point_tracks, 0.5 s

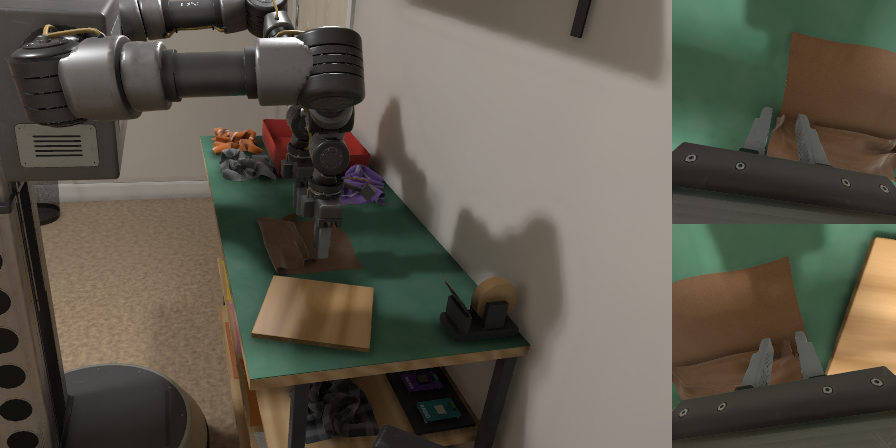R -31 49 1179, -8 89 44, 24 45 -86, 29. L -87 -41 1352, -8 90 44, 26 44 -86, 31. Base. Camera 608, 8 -89 -44
0: (324.4, 193.4, 1.126)
1: (317.5, 240.9, 1.200)
2: (322.7, 252.5, 1.158)
10: (301.1, 157.6, 1.300)
11: (300.4, 210.0, 1.330)
12: (296.0, 201.1, 1.374)
base: (0.000, 0.000, 0.000)

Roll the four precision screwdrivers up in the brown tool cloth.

0: (309.6, 172.5, 1.136)
1: (302.9, 219.4, 1.217)
2: (308.9, 233.2, 1.163)
10: (297.0, 140.4, 1.304)
11: (302.0, 194.7, 1.326)
12: (287.2, 184.8, 1.379)
